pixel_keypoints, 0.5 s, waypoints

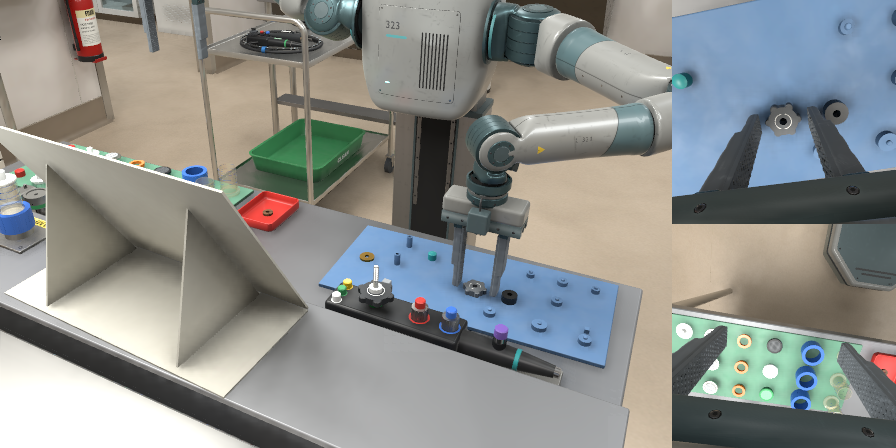R -359 -396 1413, 1 85 52, 89 22 -39, 128. L 241 100 1069, 1 86 52, 88 23 -41, 54. Base. Camera 1520, -1 -86 -52

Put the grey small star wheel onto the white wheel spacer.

R334157500 L645500503647593511627585495 B500500500
